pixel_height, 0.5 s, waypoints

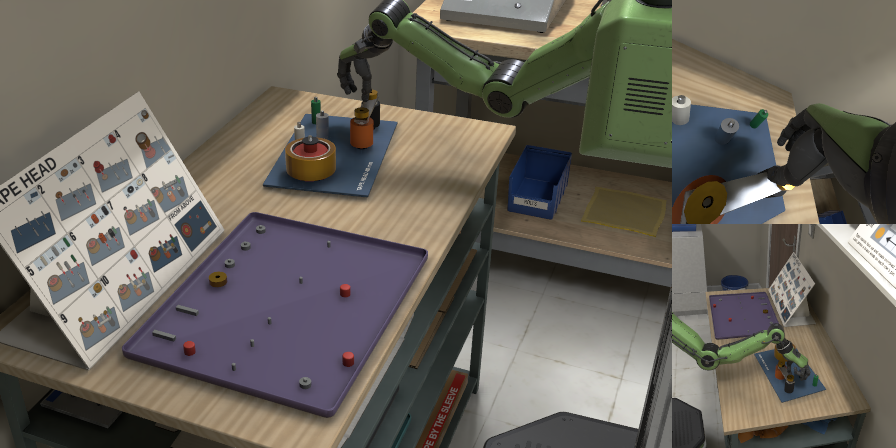R 34 819 1837, 7 100 5, -63 1 78, 37, tips 18 19 125, 24 71 125, 6 71 126, -10 40 66. Base. Camera 918, -1 54 84, 100 2 0

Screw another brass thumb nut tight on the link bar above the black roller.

R367092099510482490496t497504499i500500500r500499499
